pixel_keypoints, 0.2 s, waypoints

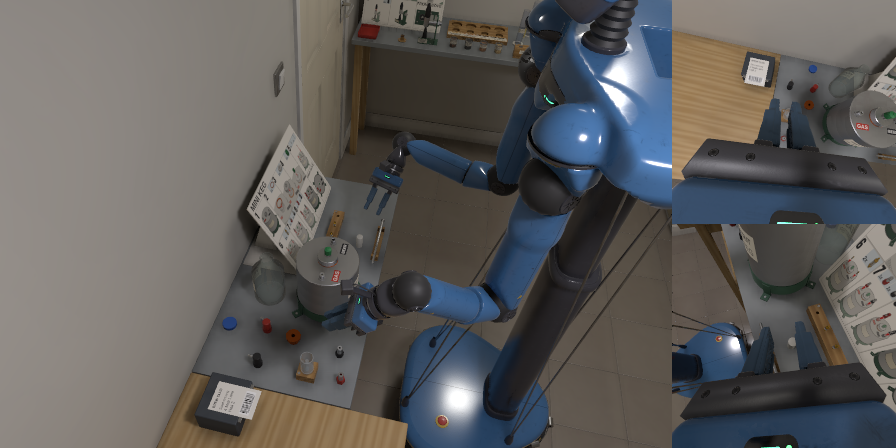R 116 -48 1674, -43 90 7, -89 -44 14, 31. L -11 211 1163, -71 36 61, 21 -71 67, 15. Base. Camera 1355, 2 -68 -73

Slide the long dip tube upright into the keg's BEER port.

R551425535548481534533475534 L535620500 B500500500
